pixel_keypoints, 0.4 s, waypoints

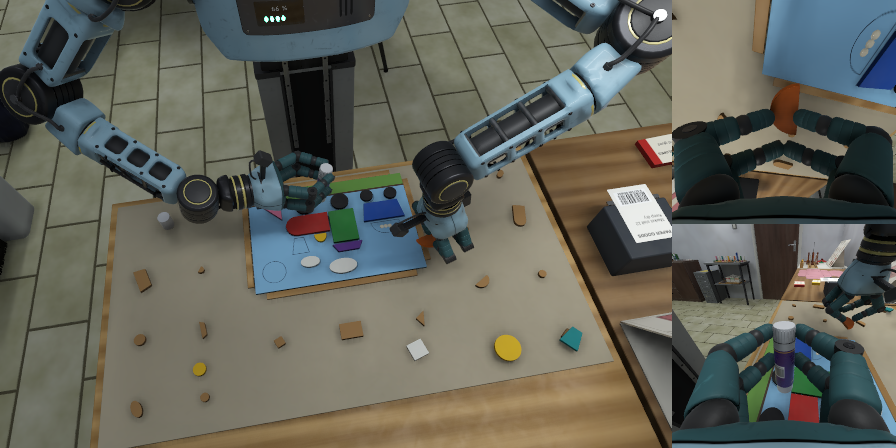R -24 -84 852, 93 -20 30, 33 81 -48, 16, tips 19 -16 131, 19 17 130, -19 17 131, -19 -16 130. L 194 23 858, 20 43 88, -40 -79 48, 15, tips 19 15 109, 19 -16 109, -19 -7 109, -19 6 109. Base. Camera 805, -2 -50 -86

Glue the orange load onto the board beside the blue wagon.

R421447500484423496488436504t500522490i501464478m501463477r501536476 L554443559560485545562498554t500498499i500502499m500503498r500498499 B500500500
